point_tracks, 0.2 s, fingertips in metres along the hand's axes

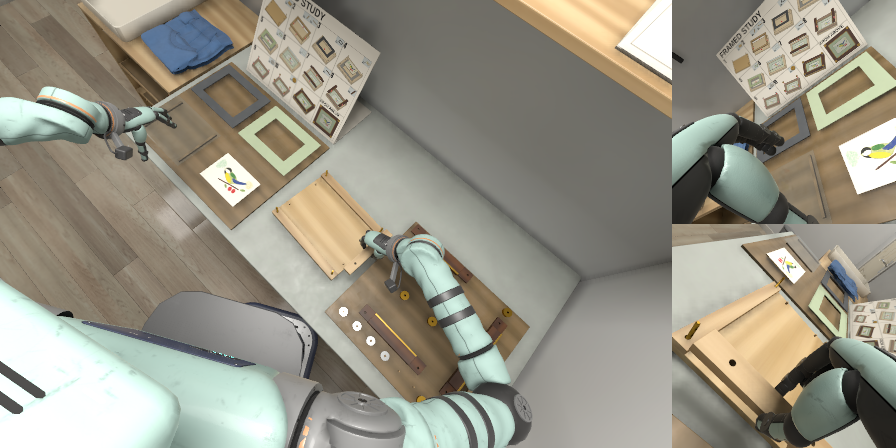R 86 69 823, -9 36 93, -68 -70 21, 10, tips 13 23 105, 13 55 105, 5 38 53. L -397 -187 706, -8 35 93, -41 84 -35, 81, tips 13 10 103, 18 -89 104, 3 -89 105. Base. Camera 871, 8 -35 -93
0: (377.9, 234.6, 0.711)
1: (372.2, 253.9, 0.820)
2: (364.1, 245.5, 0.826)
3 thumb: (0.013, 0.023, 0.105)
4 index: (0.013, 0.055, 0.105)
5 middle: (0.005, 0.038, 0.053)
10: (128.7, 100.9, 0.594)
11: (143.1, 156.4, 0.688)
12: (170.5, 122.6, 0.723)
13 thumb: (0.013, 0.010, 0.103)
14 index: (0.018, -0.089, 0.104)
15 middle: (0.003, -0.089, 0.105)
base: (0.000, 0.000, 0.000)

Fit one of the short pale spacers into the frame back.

0: (366.5, 232.5, 0.732)
1: (360.7, 250.0, 0.841)
2: (355.6, 244.6, 0.845)
3 thumb: (0.014, 0.036, 0.102)
4 index: (0.014, 0.043, 0.101)
10: (128.5, 100.9, 0.594)
11: (143.0, 156.4, 0.688)
12: (170.5, 122.7, 0.723)
